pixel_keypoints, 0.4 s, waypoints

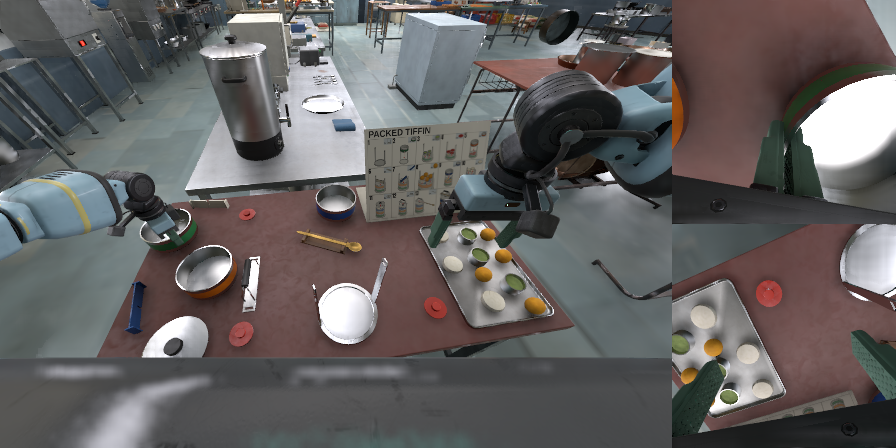R 229 27 387, 0 66 75, -100 0 0, 110. L -482 49 680, 0 66 75, -73 -52 45, 3. Base. Head 0 49. Camera 588, 0 -66 -75

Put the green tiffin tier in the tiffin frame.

R671440501 L312465416338510425339513430 E500500
